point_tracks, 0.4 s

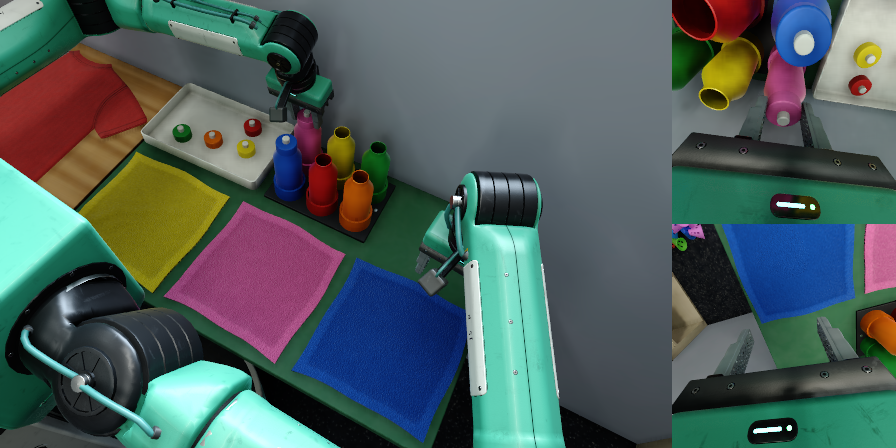R 166 83 692, -5 50 86, -83 -50 25, 77. L -58 -210 922, 7 34 94, -88 -42 21, 40. Base. Camera 841, 4 -51 -86
0: (471.7, 241.5, 0.588)
1: (477.5, 297.2, 0.680)
2: (418.6, 262.3, 0.704)
10: (297.0, 77.7, 0.809)
11: (292.6, 110.7, 0.928)
12: (319.0, 121.8, 0.915)
base: (0.000, 0.000, 0.000)

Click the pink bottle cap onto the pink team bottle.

0: (472.3, 241.1, 0.589)
1: (477.9, 296.9, 0.681)
2: (419.1, 262.1, 0.705)
10: (298.0, 80.8, 0.817)
11: (301.7, 117.3, 0.932)
12: (310.5, 121.0, 0.927)
